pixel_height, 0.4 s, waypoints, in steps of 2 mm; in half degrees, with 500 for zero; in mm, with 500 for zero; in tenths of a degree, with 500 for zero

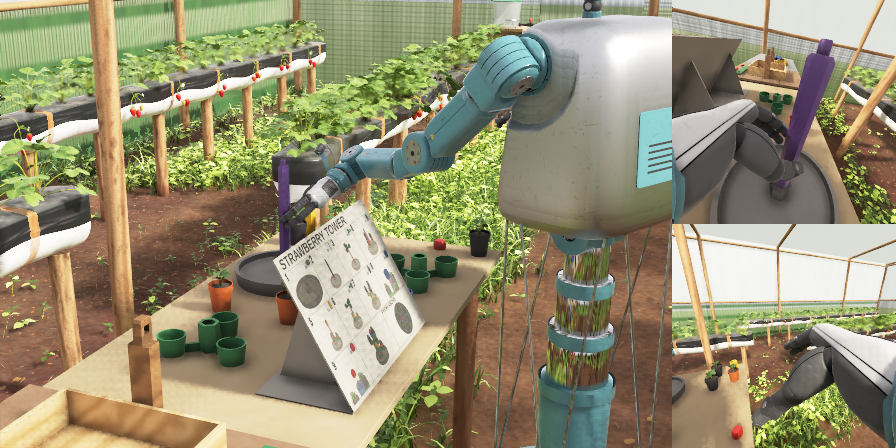R 462 469 2287, -76 64 -14, -42 -31 85, 96, tips 15 -12 123, 21 106 124, 4 106 125. L -115 621 2028, -78 62 3, 5 1 100, 42, tips 15 -18 124, 22 -76 126, 4 -76 125. Base. Camera 1520, 0 30 95, 100 0 0

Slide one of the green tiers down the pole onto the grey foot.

R512131526 L309205463499515499511t500506500i500495500m500495500
